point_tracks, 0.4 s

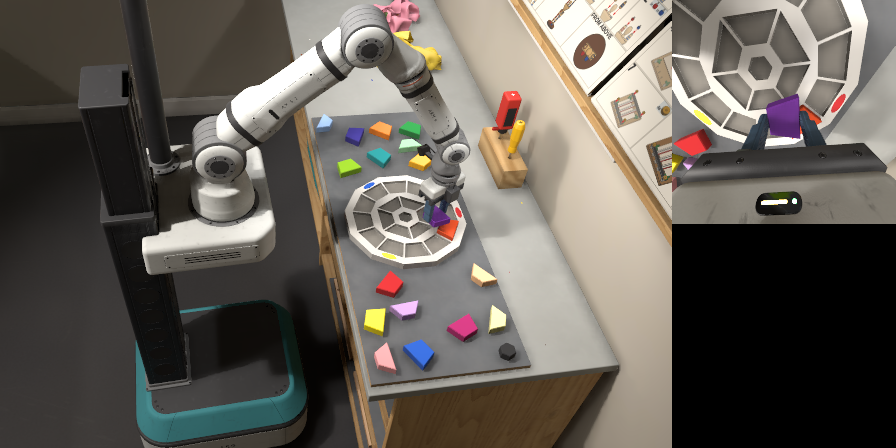R 254 -29 1706, -6 68 73, 79 -42 46, 44. Base. Camera 1311, 6 -67 -74
0: (443.1, 177.3, 1.619)
1: (425.4, 216.9, 1.692)
2: (443.5, 206.6, 1.721)
base: (0.000, 0.000, 0.000)

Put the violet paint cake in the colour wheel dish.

0: (430.3, 148.8, 1.690)
1: (418.6, 189.2, 1.761)
2: (426.5, 177.1, 1.795)
